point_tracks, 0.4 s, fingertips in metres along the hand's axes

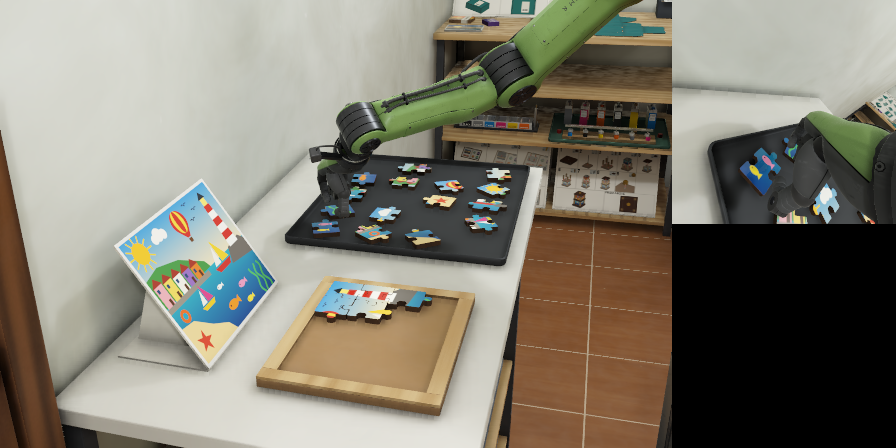R -4 -24 1500, 2 90 44, -34 -41 85, 30, tips 16 16 107, 16 79 108, 6 43 74, -10 40 66. Base. Camera 623, -3 -91 -40
0: (331.1, 149.6, 1.448)
1: (337.2, 215.2, 1.479)
2: (328.2, 204.8, 1.521)
3 thumb: (0.016, 0.016, 0.107)
4 index: (0.016, 0.079, 0.108)
5 middle: (0.006, 0.043, 0.074)
6 ring: (-0.010, 0.040, 0.066)
base: (0.000, 0.000, 0.000)

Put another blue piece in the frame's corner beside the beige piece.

0: (331.3, 149.9, 1.447)
1: (337.3, 215.5, 1.479)
2: (328.3, 205.0, 1.521)
5 middle: (0.006, 0.043, 0.073)
base: (0.000, 0.000, -0.107)
